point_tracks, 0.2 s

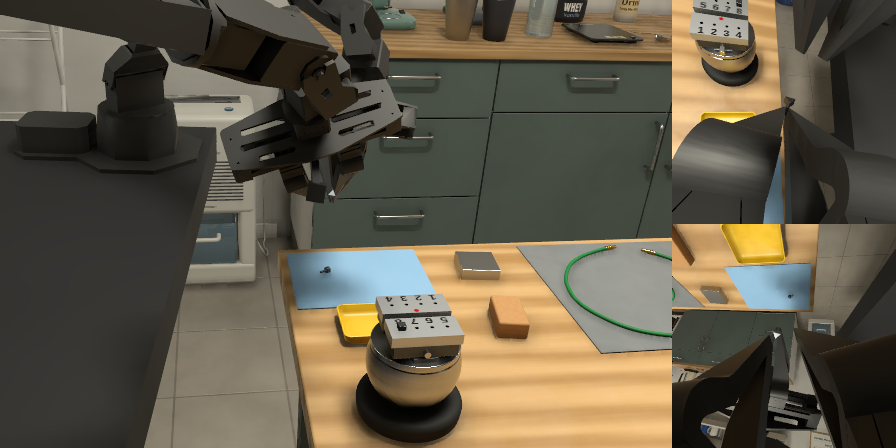R -14 -40 703, 7 41 91, -95 31 -7, 19. L -3 -34 762, -15 95 -28, -99 -15 4, 2. Camera 473, 5 -89 -44
0: (308.4, 113.6, 0.594)
1: (339.9, 175.7, 0.704)
2: (301.7, 188.2, 0.701)
10: (349.4, 87.5, 0.795)
11: (322.3, 188.9, 0.762)
12: (342.6, 191.9, 0.761)

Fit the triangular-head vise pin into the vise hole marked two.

0: (309.0, 116.0, 0.596)
1: (340.7, 177.1, 0.707)
2: (302.7, 189.6, 0.704)
10: (345.2, 86.9, 0.792)
11: (318.0, 188.7, 0.759)
12: (337.5, 191.6, 0.758)
